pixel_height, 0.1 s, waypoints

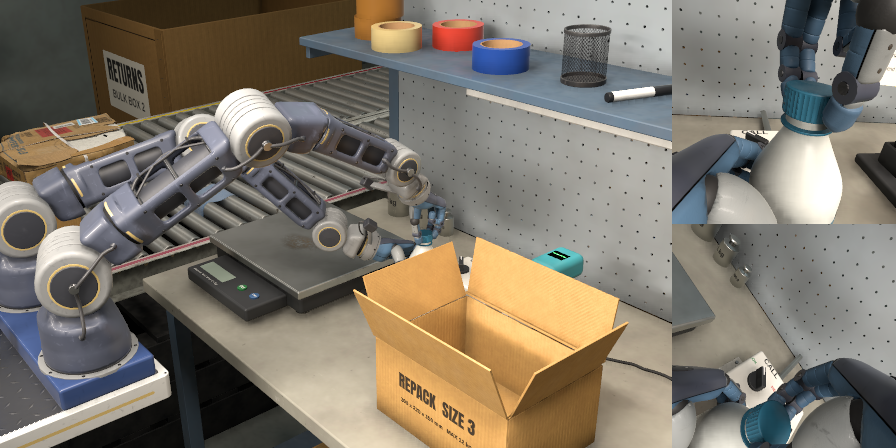R 156 714 1525, 0 100 0, 70 0 71, 26, tips 12 19 105, 20 58 105, 5 56 105, -8 36 47. L 155 802 1524, 61 55 -57, -68 0 -73, 56, tips 12 -5 105, 18 -72 106, 3 -75 105, -10 -73 102. Camera 903, -1 41 91, 100 4 0

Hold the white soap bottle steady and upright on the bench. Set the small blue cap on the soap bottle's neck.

R424236186500557500485t504526492i498486496m500491497r500500500 L424273101500499500486t500470496i499516499m500510499r499504500
